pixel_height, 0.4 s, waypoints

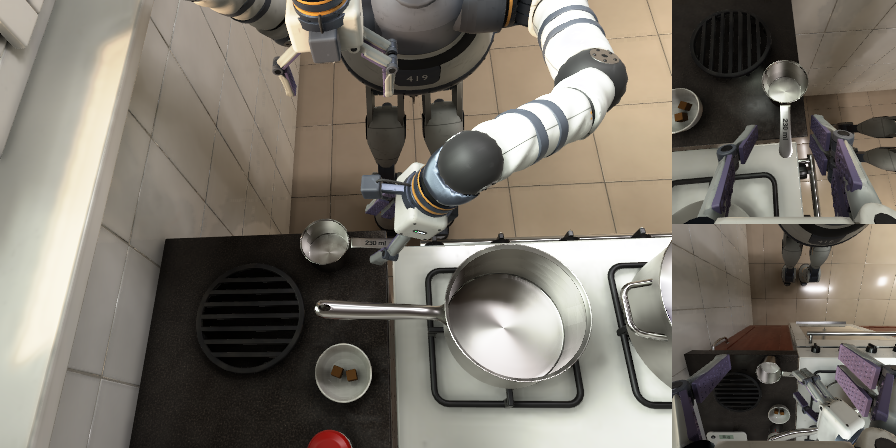R -71 539 455, 0 100 0, 100 0 -2, 120. L -28 685 298, -47 88 5, 10 0 100, 66. Camera 782, -13 90 42, 99 14 0

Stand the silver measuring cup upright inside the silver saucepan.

R338087242 L368242052500500500500
